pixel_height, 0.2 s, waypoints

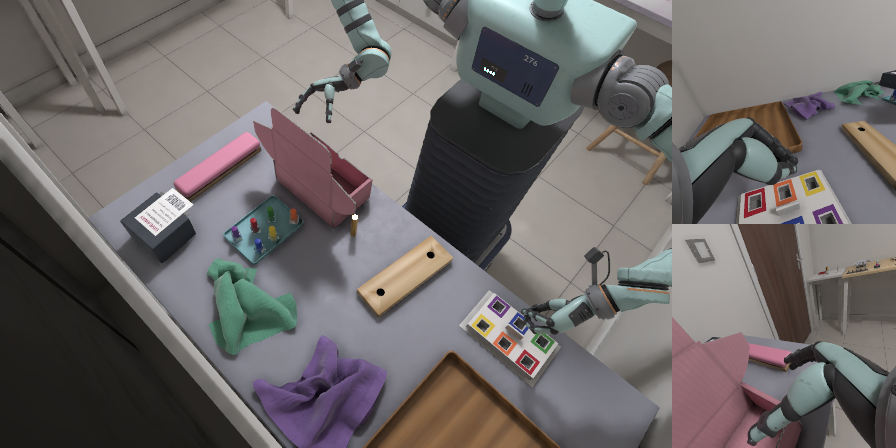R -38 833 823, -37 54 -76, -83 18 53, 81, tips 13 -10 103, 18 89 104, 3 90 105. L 403 848 308, -49 79 37, 61 1 79, 0, tips 11 -35 104, 18 -40 105, 4 -43 104. Base. Camera 988, 2 86 51, 100 -3 0

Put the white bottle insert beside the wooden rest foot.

R312113155500500500500 L527312141500500500500t502491497i499505497m500502499 B500500500
